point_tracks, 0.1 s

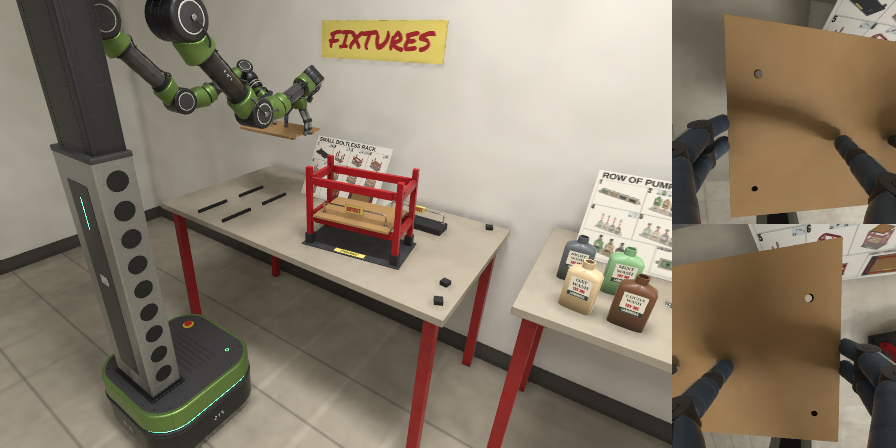R -172 -417 1712, -10 83 54, 80 39 -46, 101, tips 0 -59 146, 12 59 146, -12 59 146. L -325 -469 1808, 13 91 40, 80 14 -58, 101, tips 0 59 145, 12 -59 146, -12 -59 146. Base. Camera 1477, 1 -90 -44
0: (296.6, 99.0, 1.647)
1: (285.1, 123.0, 1.739)
2: (306.0, 130.7, 1.684)
3: (0.000, -0.059, 0.146)
4: (0.012, 0.059, 0.146)
5: (-0.012, 0.059, 0.146)
10: (258.6, 93.5, 1.761)
11: (273.4, 120.5, 1.773)
12: (255.1, 120.9, 1.843)
13: (0.000, 0.059, 0.145)
14: (0.012, -0.059, 0.146)
15: (-0.012, -0.059, 0.146)
base: (0.000, 0.000, 0.000)

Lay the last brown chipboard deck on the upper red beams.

0: (295.9, 97.9, 1.647)
1: (285.5, 122.2, 1.737)
2: (303.9, 129.1, 1.689)
4: (0.012, 0.039, 0.147)
5: (-0.012, 0.040, 0.147)
10: (259.4, 92.7, 1.756)
11: (273.4, 119.6, 1.772)
12: (257.3, 120.2, 1.835)
14: (0.012, -0.041, 0.147)
15: (-0.012, -0.039, 0.147)
